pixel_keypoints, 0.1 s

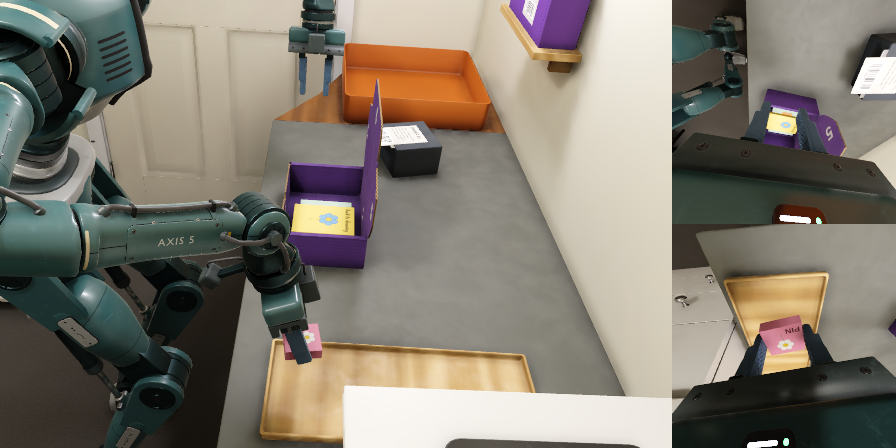R -49 157 824, 20 76 62, -15 -61 78, 49. L -45 -280 1246, -7 92 39, 100 6 3, 36. Base. Camera 738, 7 -79 -61

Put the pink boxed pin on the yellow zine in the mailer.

R445539505470655513458607505 L481208500 B500500500
